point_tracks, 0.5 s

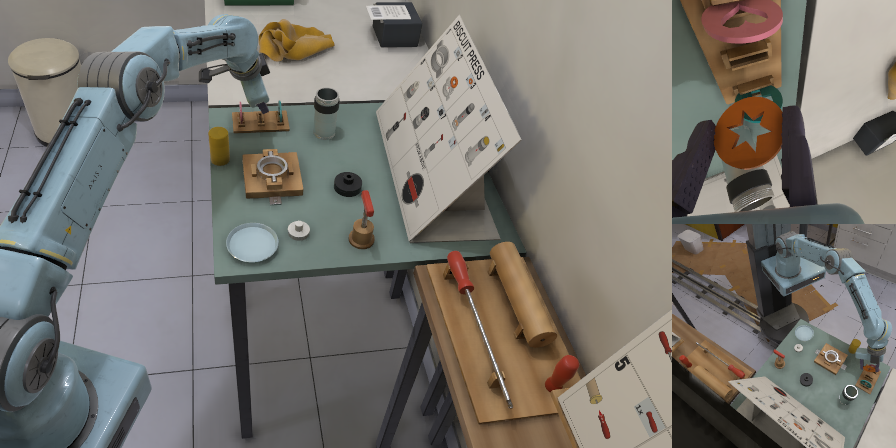R -177 -303 1330, 13 28 95, -33 -89 31, 49. Base. Camera 1690, 8 -67 -74
0: (241.1, 58.2, 1.216)
1: (260.4, 100.2, 1.320)
2: (251.5, 74.8, 1.341)
base: (0.000, 0.000, 0.000)

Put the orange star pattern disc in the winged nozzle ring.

0: (260.3, 61.8, 1.162)
1: (267.8, 107.9, 1.265)
2: (241.8, 91.2, 1.269)
